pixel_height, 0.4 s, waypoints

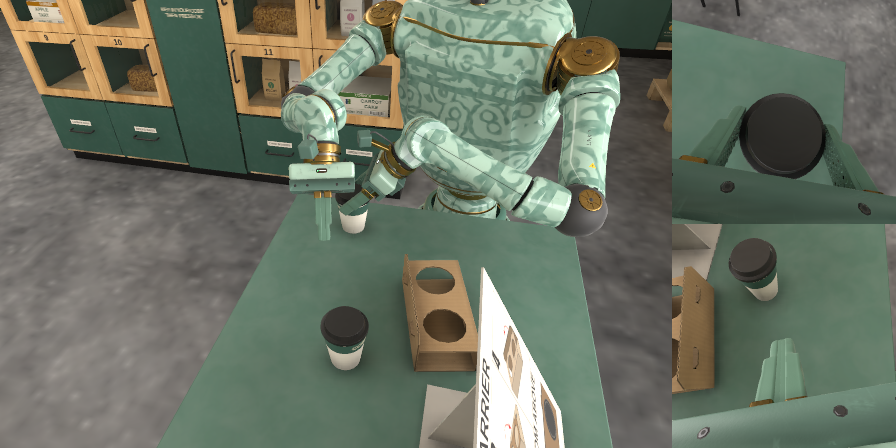R -37 534 630, 1 74 -67, -100 -1 -2, 0. L 14 587 808, -66 73 18, 26 0 97, 73. Base. Camera 666, -2 63 78, 100 3 0

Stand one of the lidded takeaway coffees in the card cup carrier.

R323233132 L363185121500493501487 B500500500
